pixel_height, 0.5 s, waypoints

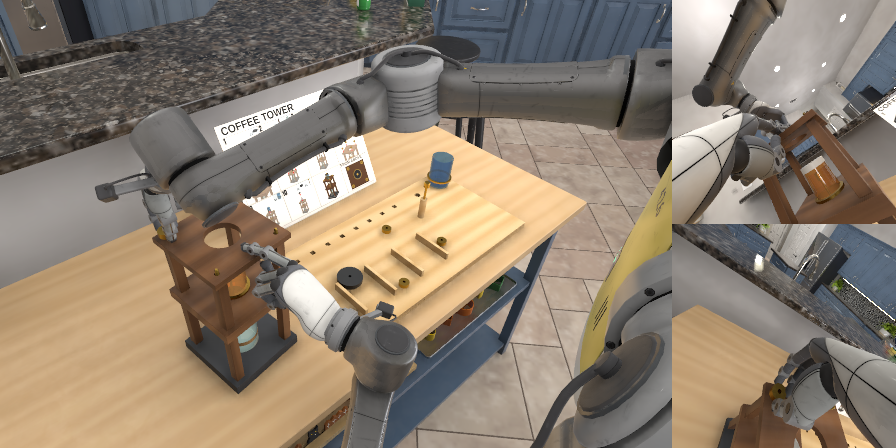R -259 514 582, 0 100 -1, -50 1 87, 14, tips 16 35 133, 27 69 135, 6 60 132, -11 44 67. L -107 584 523, -75 49 44, 43 87 -24, 0, tips 27 -85 102, 31 -119 131, 5 -44 70, -11 -40 63. Base. Camera 836, 2 65 76, 100 -2 0

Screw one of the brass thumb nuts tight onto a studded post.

R166227321501444500507t500498499i500504500m500506499r500500501 L260288246498500499500t500500500i500519505m500500499r500500500 B500500500
